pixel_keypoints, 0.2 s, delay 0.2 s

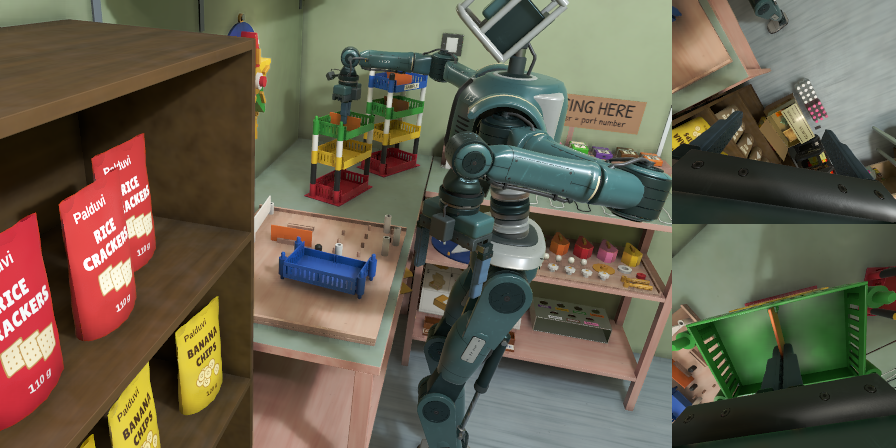R 29 -354 1938, -8 90 43, 53 -32 79, 2. L 186 83 956, -7 90 43, 63 37 -68, 110. Base. Camera 1580, 7 -90 -42

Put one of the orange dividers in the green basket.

R511291500505346496510342504 B500500500
